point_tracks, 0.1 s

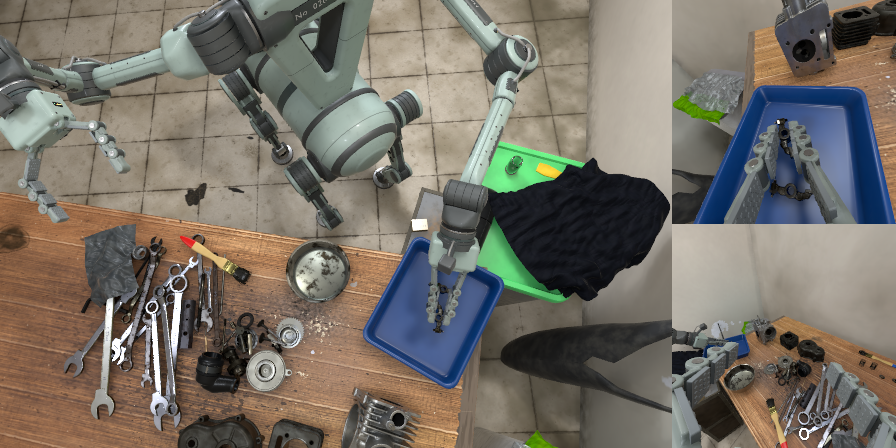R -363 -41 660, 58 81 5, -81 57 15, 116. L 204 175 868, -9 92 38, -98 -15 13, 16. Camera 1681, -8 -30 -95
0: (43.0, 129.7, 0.653)
1: (125.8, 169.3, 0.649)
2: (59.8, 221.6, 0.670)
10: (450.5, 257.8, 0.822)
11: (429.6, 310.4, 0.870)
12: (448.1, 313.7, 0.865)

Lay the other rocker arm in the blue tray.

10: (449.1, 260.3, 0.843)
11: (432.3, 312.3, 0.890)
12: (443.2, 314.2, 0.887)
